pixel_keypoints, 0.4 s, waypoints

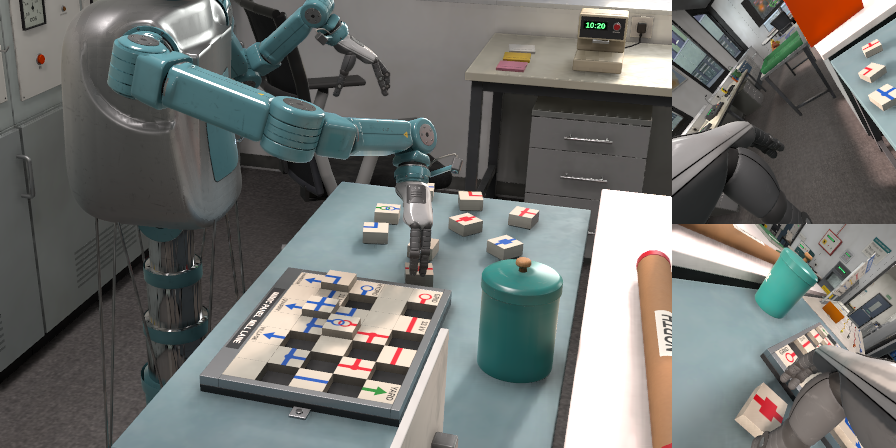R 150 63 1755, -1 92 39, -4 39 -92, 73, tips 16 2 125, 21 90 126, 4 90 125. L 60 -320 2319, -1 92 39, -99 4 -13, 96, tips 15 12 123, 21 -106 124, 4 -106 125. Base. Camera 789, 1 -92 -39

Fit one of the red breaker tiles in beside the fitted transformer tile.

R584474504580555493581573515t500517500i500481500m500481500 L525227500 B500501500
